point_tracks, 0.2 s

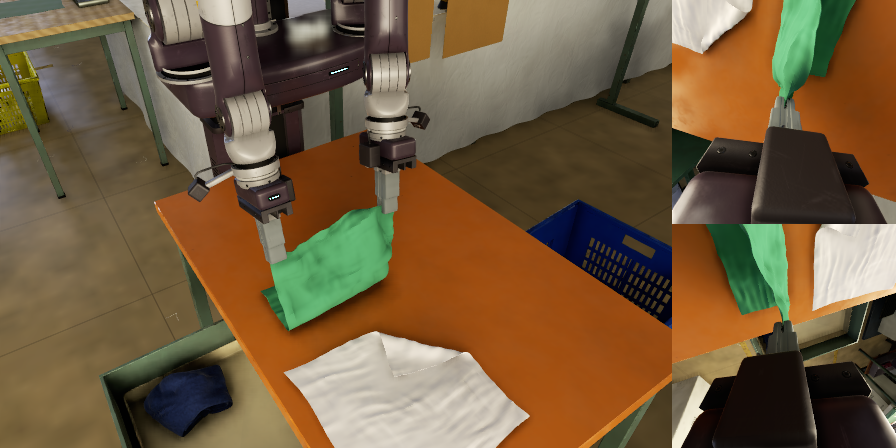R -95 45 820, 15 90 41, 51 29 -81, 2. L 89 -34 910, 5 92 40, -54 -31 78, 2. Base. Camera 1481, -3 -79 -62
0: (258.1, 180.3, 0.770)
1: (271.3, 249.6, 0.829)
2: (277.1, 254.2, 0.811)
10: (385.8, 135.6, 0.862)
11: (382.4, 201.7, 0.919)
12: (390.2, 205.4, 0.901)
base: (0.000, 0.000, 0.000)

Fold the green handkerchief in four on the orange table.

0: (251.5, 150.5, 0.739)
1: (261.3, 219.3, 0.811)
2: (267.7, 225.5, 0.794)
10: (381.1, 107.6, 0.831)
11: (376.1, 173.2, 0.902)
12: (384.2, 178.1, 0.885)
